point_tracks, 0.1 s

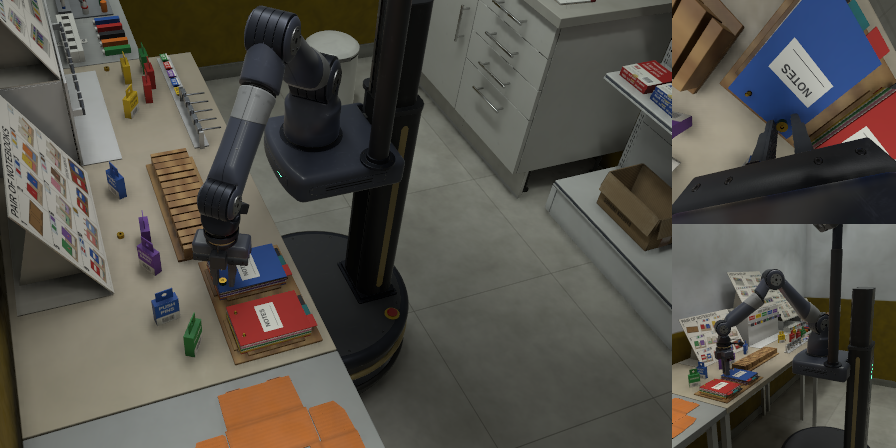R -235 116 1524, -7 72 69, 99 11 -2, 22. Base. Camera 1182, 7 -73 -68
0: (220.8, 237.8, 1.442)
1: (213.2, 277.1, 1.525)
2: (233.0, 279.4, 1.524)
base: (0.000, 0.000, 0.000)

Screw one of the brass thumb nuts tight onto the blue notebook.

0: (220.0, 238.2, 1.443)
1: (210.7, 278.5, 1.524)
2: (234.3, 279.2, 1.527)
